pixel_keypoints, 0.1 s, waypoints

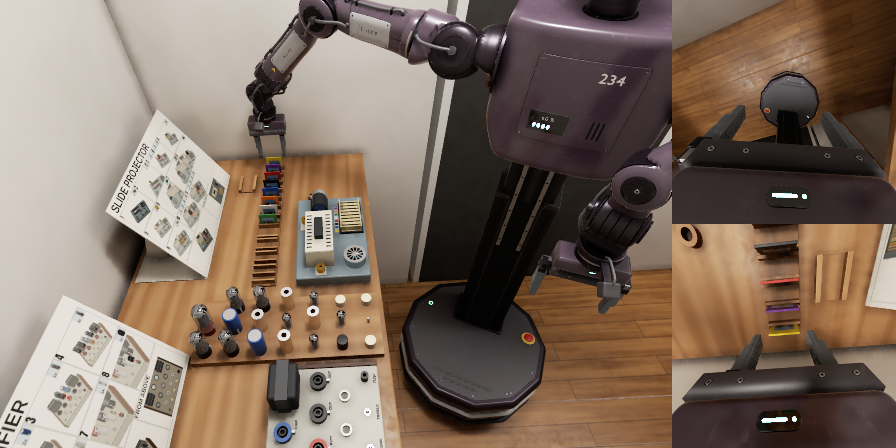R -207 -238 1312, 5 69 72, -100 6 1, 64. L 438 137 763, 5 69 73, -93 -24 28, 110. Base. Camera 864, -4 -69 -73

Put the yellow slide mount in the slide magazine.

R429343503449389503423391503 L756547500694592500768623499 B500500500
